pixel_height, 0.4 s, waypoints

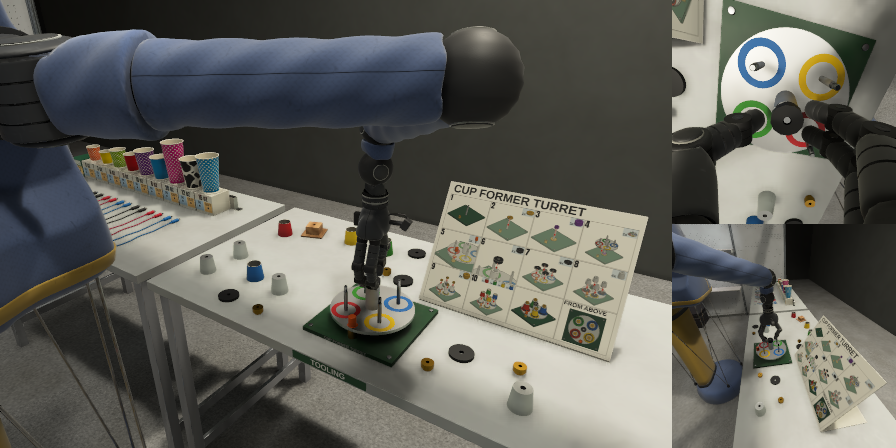R 81 577 1003, 0 100 -1, -43 -1 -90, 41, tips 0 -33 177, 15 31 178, -15 31 178. Base. Camera 710, -1 40 91, 100 2 0

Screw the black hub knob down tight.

R372274132500411500501t500500500i500500501m500500500 B500500500
